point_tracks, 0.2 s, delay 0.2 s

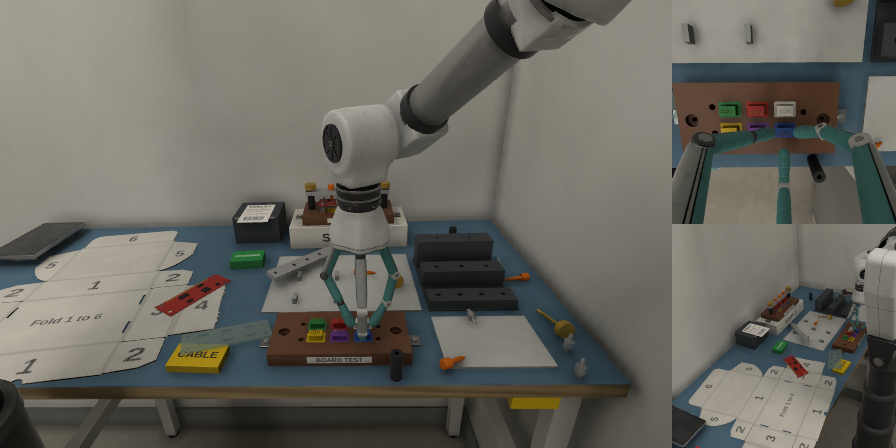R 41 158 591, 5 91 42, 85 18 -50, 25, tips 0 -19 199, 18 10 199, -14 8 199. Base. Camera 435, -4 -91 -41
0: (359.2, 257.2, 0.541)
1: (348.5, 319.3, 0.602)
2: (373.8, 328.4, 0.580)
3: (0.000, -0.019, 0.199)
4: (0.018, 0.010, 0.199)
5: (-0.014, 0.008, 0.199)
base: (0.000, 0.000, 0.000)

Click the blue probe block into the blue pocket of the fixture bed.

0: (361.5, 258.2, 0.550)
1: (353.7, 321.5, 0.606)
2: (370.5, 327.6, 0.591)
3: (0.000, -0.010, 0.199)
4: (0.011, 0.006, 0.199)
5: (-0.008, 0.005, 0.199)
